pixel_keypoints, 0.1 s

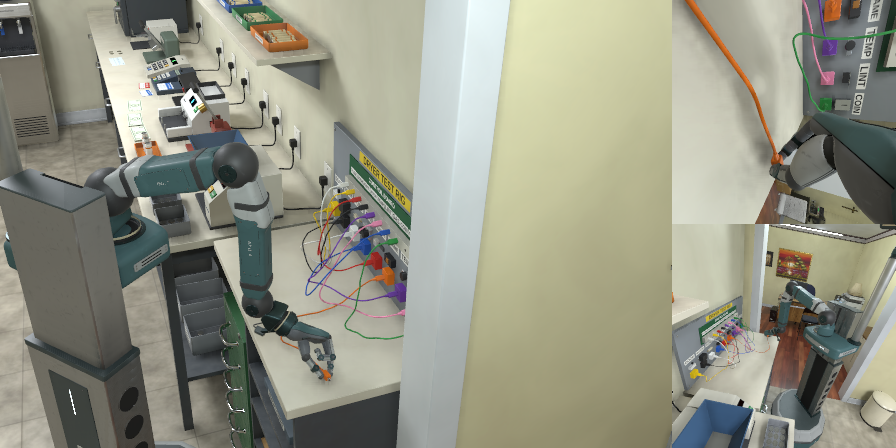R -28 359 1716, 31 94 -17, 89 -22 40, 0, tips 15 37 123, 15 59 126, 6 44 66. Base. Camera 2007, 0 -87 -50

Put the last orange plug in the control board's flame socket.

R475627497487700495493696496t501512496i503482493m500500497
